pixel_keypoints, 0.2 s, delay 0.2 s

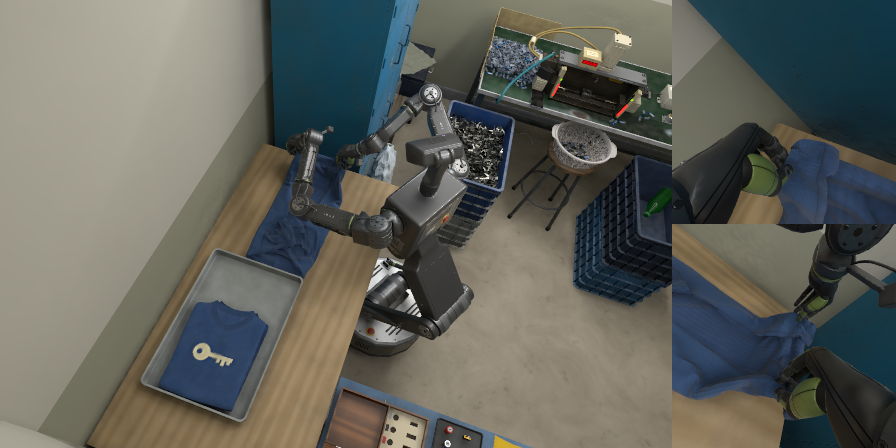R 37 -251 2011, -8 53 84, -91 -38 15, 0, tips 17 45 122, 22 61 126, 4 57 125, -13 52 121, -28 54 109. L -162 -321 2031, -10 53 84, 62 70 -37, 0, tips 16 -44 122, 19 -59 126, 4 -58 126, -13 -52 121, -27 -53 109. Base. Camera 2490, 9 -53 -84

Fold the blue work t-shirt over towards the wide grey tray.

R508385472507414473503412473t502524488i499480492m500492496r500500500l500501500 L461361473461391474459387475t503475487i500520492m500510496r500499500l500500500 B500500500
